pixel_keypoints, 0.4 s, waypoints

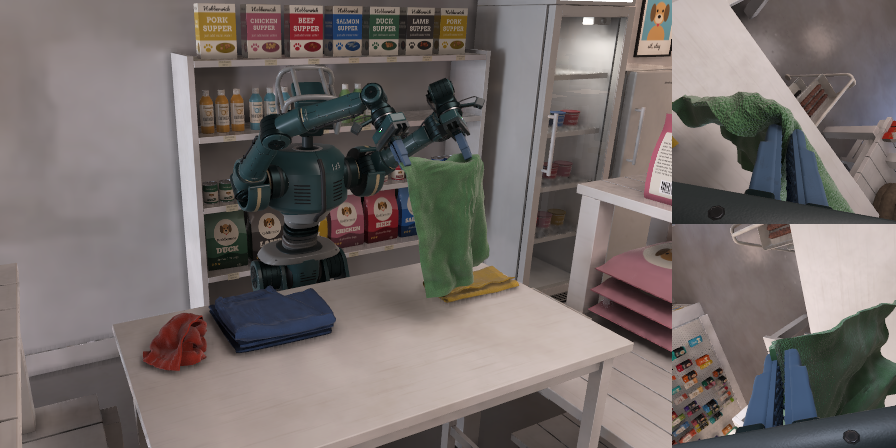R 177 -155 1535, 36 88 -31, -33 43 84, 4. L 357 -185 1622, 30 91 -30, -44 -16 -89, 6. Base. Camera 1723, 1 -95 -33

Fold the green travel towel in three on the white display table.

R549351500569404498564413502 L614341500628395498631400502 B500500500
